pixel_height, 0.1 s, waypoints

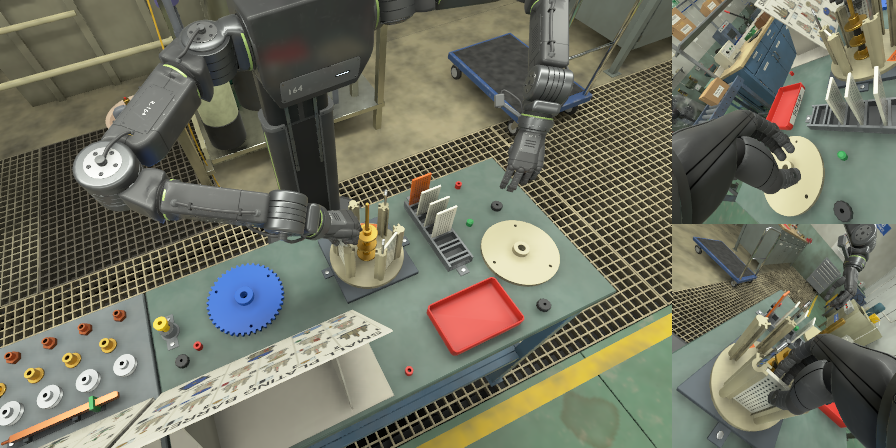R -26 699 442, 3 100 2, 90 -4 43, 14, tips 12 26 105, 20 53 106, 5 52 106, -8 34 53, -18 34 48. L 338 672 563, 0 100 0, 32 0 95, 17, tips 13 -24 104, 20 -55 105, 5 -54 105, -8 -34 55, -17 -32 50. Base. Camera 824, -5 82 57, 100 6 0

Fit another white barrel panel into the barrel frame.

R341237126500500500501t500499500i500501500m500500499r500500500l500500501 L506179153500501499501t500501500i500500500m500500500r500499500l500500500 B500500500
